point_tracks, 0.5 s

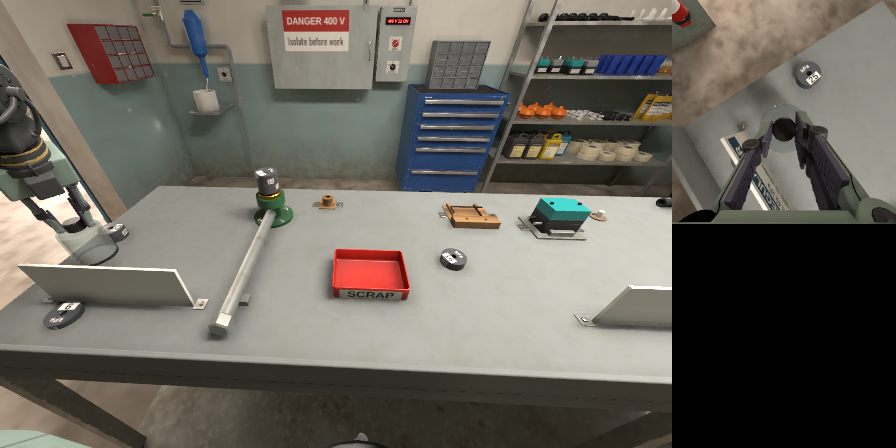R -508 -10 477, -29 62 73, 59 -49 64, 28. Base. Camera 418, 0 -80 -60
0: (30.8, 169.3, 0.389)
1: (52.1, 224.1, 0.461)
2: (84.2, 212.2, 0.492)
base: (0.000, 0.000, 0.000)

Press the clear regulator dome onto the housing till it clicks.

0: (94.1, 123.6, 0.398)
1: (113.0, 181.2, 0.480)
2: (136.4, 175.2, 0.501)
